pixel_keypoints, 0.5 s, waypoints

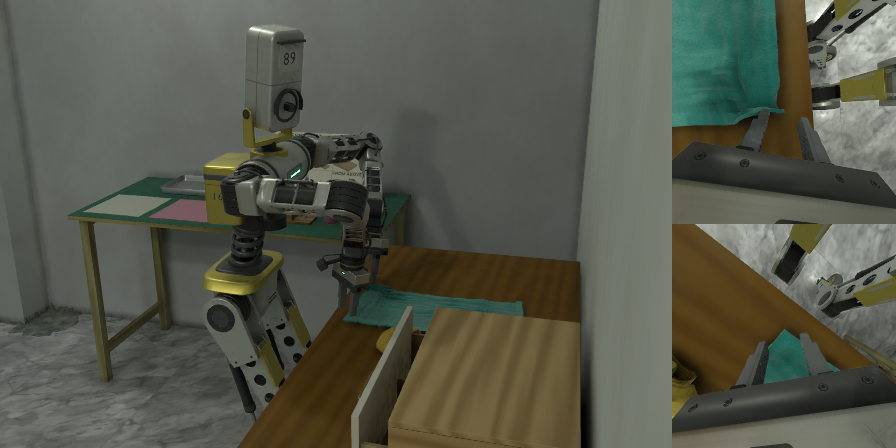R 31 226 2018, -8 93 35, -53 -34 78, 44. L 89 162 2225, -10 99 -3, -82 -6 57, 41. Base. Camera 1679, -2 -95 -32

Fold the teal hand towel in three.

R512551492516621488503604494 L527506477527559501532571484 B500500500
